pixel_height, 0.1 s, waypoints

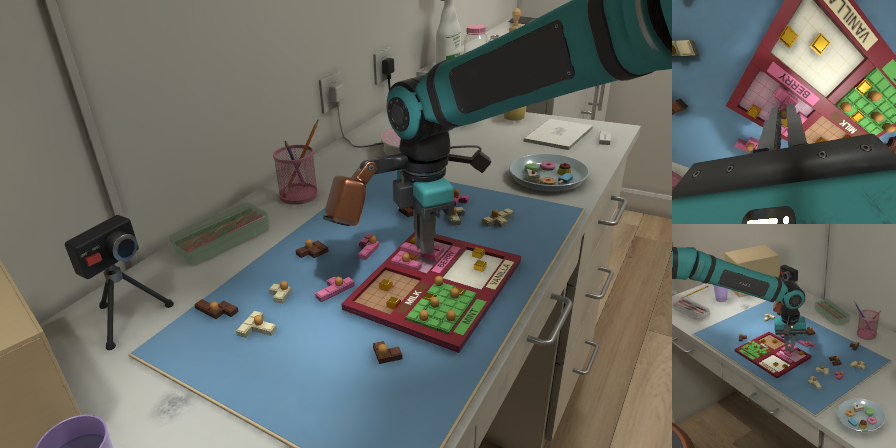R 100 481 754, 0 100 0, 27 0 -96, 10. Camera 527, -4 50 87, 100 9 0

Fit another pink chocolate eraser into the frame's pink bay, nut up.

R423245039500500500490
